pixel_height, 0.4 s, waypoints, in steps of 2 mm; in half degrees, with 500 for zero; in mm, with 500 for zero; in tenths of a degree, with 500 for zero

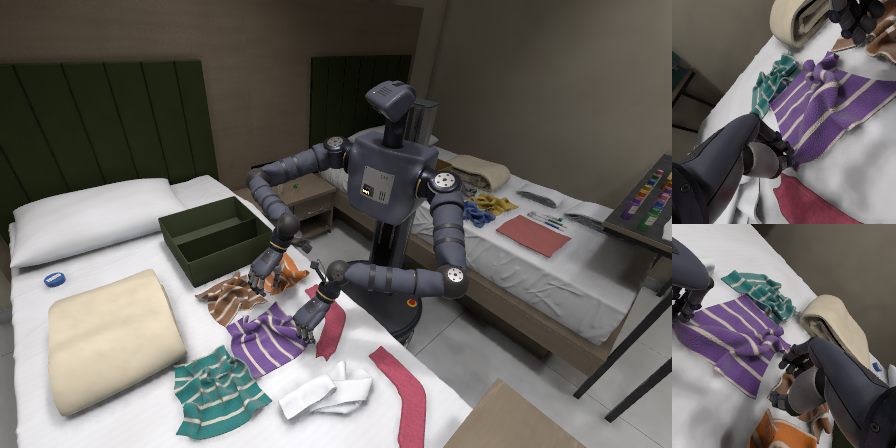R -165 767 735, 0 100 0, -64 0 -77, 36, tips 15 21 124, 21 72 125, 4 72 125, -12 73 122, -28 75 109. L -30 811 598, 5 100 -7, 81 0 59, 0, tips 16 -39 125, 22 -51 126, 4 -48 126, -13 -47 122, -27 -49 110. Base. Camera 1437, 4 56 83, 100 -7 0

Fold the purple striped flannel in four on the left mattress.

R269294326500500500500t500500499i500500500m500501500r500500500l500500500 L306334316498516499500t505456475i496525487m501512493r500500500l500499500 B501500500
